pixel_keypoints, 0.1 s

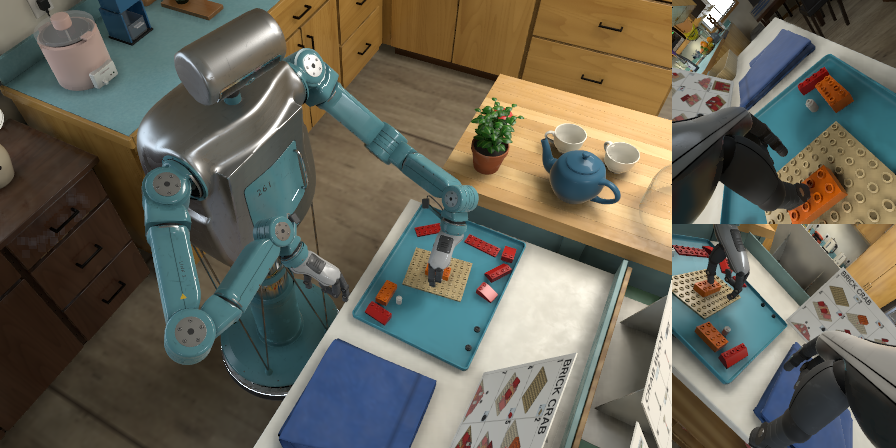R -22 159 1345, 6 62 78, 91 29 -30, 54, tips 15 0 124, 16 95 125, 6 43 74. L 264 131 1491, 6 61 79, 37 -75 55, 27, tips 17 -19 125, 15 -77 125, 7 -44 74. Base. Camera 2130, -6 -62 -78

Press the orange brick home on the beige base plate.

R486556500475590501505606499t500500500i500500500m500500500 L602530496600563495596580497t500501500i500500500m500500500 B500500500
